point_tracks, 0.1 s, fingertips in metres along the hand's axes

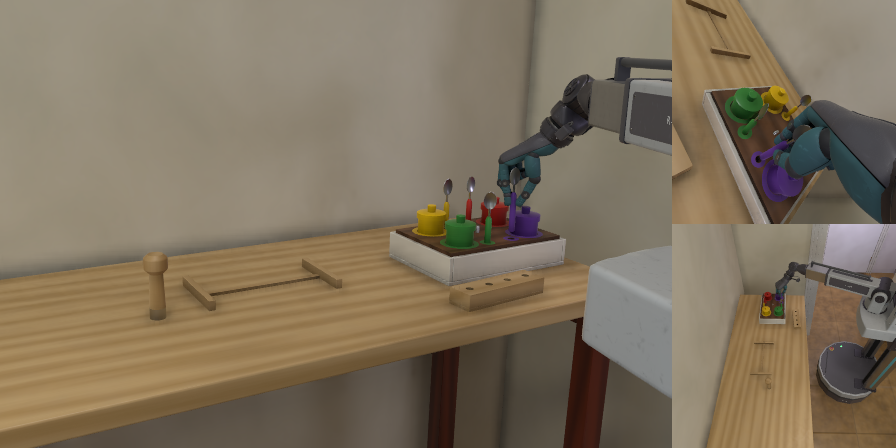R 346 -47 1443, -2 96 27, -86 -16 49, 2, tips 15 40 121, 23 59 122, 6 53 122, -8 28 64, -17 31 56. Base. Camera 464, 2 -97 -26
0: (519.9, 136.8, 1.411)
1: (519.8, 199.3, 1.438)
2: (508.9, 197.7, 1.449)
3 thumb: (0.015, 0.040, 0.121)
4 index: (0.023, 0.059, 0.122)
5 middle: (0.006, 0.053, 0.122)
6 ring: (-0.008, 0.028, 0.064)
7 little: (-0.017, 0.031, 0.056)
base: (0.000, 0.000, 0.000)

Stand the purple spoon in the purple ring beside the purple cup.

0: (519.6, 144.6, 1.415)
1: (519.2, 206.8, 1.442)
2: (509.0, 205.3, 1.452)
3 thumb: (0.017, 0.048, 0.118)
4 index: (0.022, 0.053, 0.120)
5 middle: (0.007, 0.054, 0.123)
6 ring: (-0.008, 0.028, 0.063)
7 little: (-0.016, 0.031, 0.057)
